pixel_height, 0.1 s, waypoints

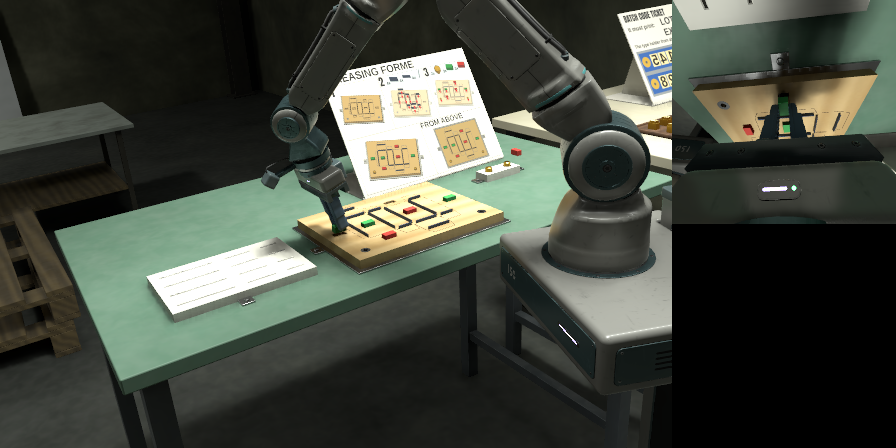R -40 468 1149, 25 96 15, -49 0 87, 13. Base. Camera 517, -4 38 92, 100 10 0

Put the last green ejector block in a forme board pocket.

R338224040500500500496 B500500500
